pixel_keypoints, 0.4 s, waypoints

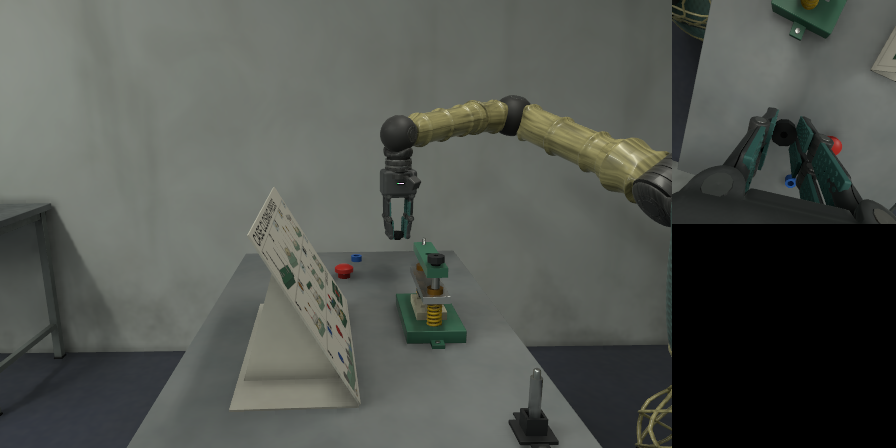R 150 14 1304, 1 97 23, -99 4 -10, 27. Camera 439, -2 -97 -22

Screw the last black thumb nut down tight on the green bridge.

R572415403576494410566497400
